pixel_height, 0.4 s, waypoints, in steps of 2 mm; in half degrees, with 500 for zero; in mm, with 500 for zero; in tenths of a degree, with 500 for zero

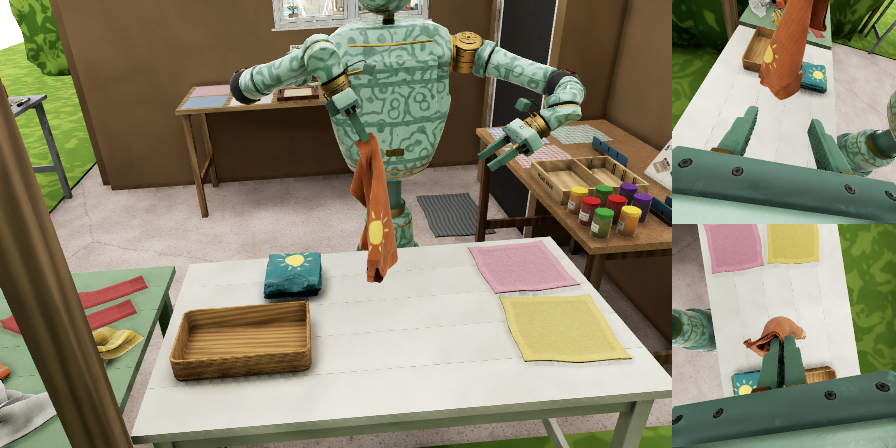R 45 409 1179, 43 90 -6, 12 -12 -99, 4. L 358 499 1207, -82 57 -7, -9 0 100, 60. Base. Camera 1736, -2 48 88, 100 5 0

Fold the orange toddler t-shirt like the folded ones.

R374138659500500500496 L491163612497502527500 B500500500
